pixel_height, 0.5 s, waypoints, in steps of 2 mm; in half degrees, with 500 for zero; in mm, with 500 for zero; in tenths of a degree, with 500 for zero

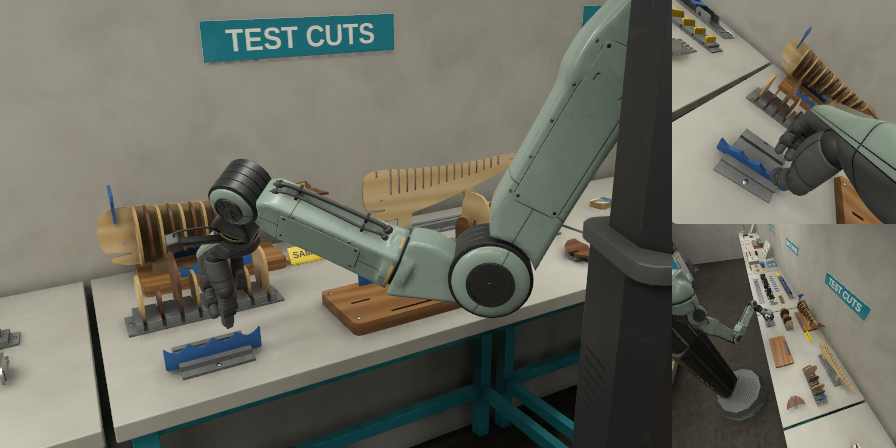R -207 425 868, 0 100 1, -42 -1 91, 22, tips 19 35 148, 31 77 150, 8 76 150, -14 48 79. Base. Camera 1307, -2 31 95, 100 5 0

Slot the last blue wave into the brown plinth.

R210324433500500501499t500501500i500500500m500500500r500500500 B500500500
